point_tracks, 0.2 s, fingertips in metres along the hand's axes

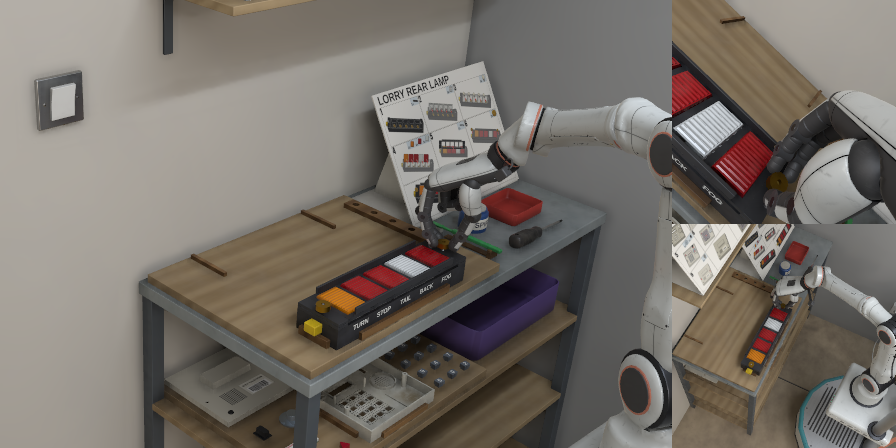R 211 29 1941, -9 89 44, -87 -29 40, 17, tips 21 47 176, 34 85 177, 9 85 177, -14 60 82, -31 58 74. Camera 969, 7 -89 -45
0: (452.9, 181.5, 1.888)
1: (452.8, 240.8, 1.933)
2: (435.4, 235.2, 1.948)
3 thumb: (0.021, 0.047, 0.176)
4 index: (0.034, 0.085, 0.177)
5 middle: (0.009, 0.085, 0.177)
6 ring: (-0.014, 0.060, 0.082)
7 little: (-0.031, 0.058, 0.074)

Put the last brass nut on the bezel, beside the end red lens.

0: (452.3, 181.7, 1.888)
1: (448.6, 240.2, 1.935)
2: (439.0, 236.3, 1.946)
3 thumb: (0.022, 0.051, 0.175)
4 index: (0.034, 0.083, 0.177)
5 middle: (0.009, 0.084, 0.177)
7 little: (-0.030, 0.058, 0.075)
